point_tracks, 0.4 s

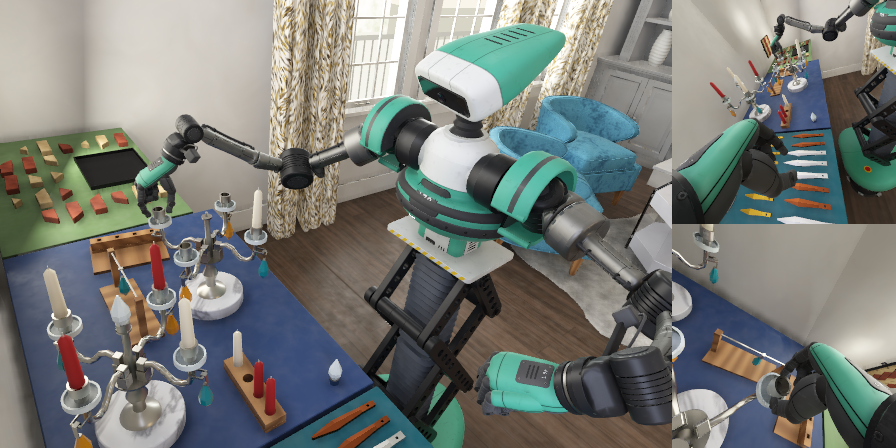R -445 -34 1171, -4 85 53, -89 21 -41, 21, tips 15 22 125, 15 71 126, 7 43 68, -10 42 59, -22 41 54. L 237 249 674, -1 67 74, 87 37 -32, 14, tips 16 -26 124, 15 -67 125, 6 -43 74, -10 -40 66, -21 -39 59. Base. Camera 891, 9 -85 -52
0: (149.0, 165.7, 1.108)
1: (165.3, 207.8, 1.180)
2: (148.4, 211.0, 1.163)
3: (0.015, 0.022, 0.125)
4: (0.015, 0.071, 0.126)
5: (0.007, 0.043, 0.068)
6: (-0.010, 0.042, 0.059)
7: (-0.022, 0.041, 0.054)
10: (525.4, 358.0, 0.585)
11: (511.0, 402.1, 0.668)
12: (488.0, 390.7, 0.679)
13: (0.016, -0.026, 0.124)
14: (0.015, -0.067, 0.125)
15: (0.006, -0.043, 0.074)
16: (-0.010, -0.040, 0.066)
17: (-0.021, -0.039, 0.059)
base: (0.000, 0.000, 0.000)

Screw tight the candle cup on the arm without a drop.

0: (149.0, 165.7, 1.107)
1: (161.0, 205.7, 1.187)
2: (152.5, 213.4, 1.154)
4: (0.015, 0.070, 0.126)
5: (0.007, 0.043, 0.073)
6: (-0.010, 0.040, 0.064)
7: (-0.022, 0.040, 0.058)
10: (525.4, 358.2, 0.585)
11: (510.9, 402.2, 0.668)
12: (488.1, 390.9, 0.679)
13: (0.015, -0.026, 0.124)
15: (0.007, -0.043, 0.074)
16: (-0.010, -0.040, 0.065)
17: (-0.022, -0.039, 0.059)
